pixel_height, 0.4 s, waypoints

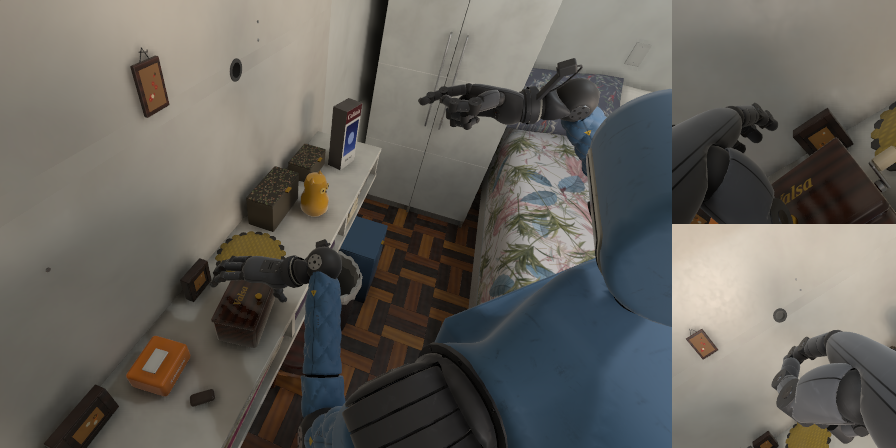R 231 303 621, -79 40 -45, -51 -3 86, 0, tips 35 77 95, 30 110 121, 6 40 65, -13 38 59. L -133 702 523, -34 94 6, 92 35 -17, 96, tips 17 31 112, 31 -124 111, 6 -125 112, -20 -124 110. Camera 823, 6 68 73, 100 -9 0

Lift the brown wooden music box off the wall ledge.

R445121520500500500500t501500501i500500500m500500501r500499501 L247294082500500501500t499482510i500509505m500506503r501500500
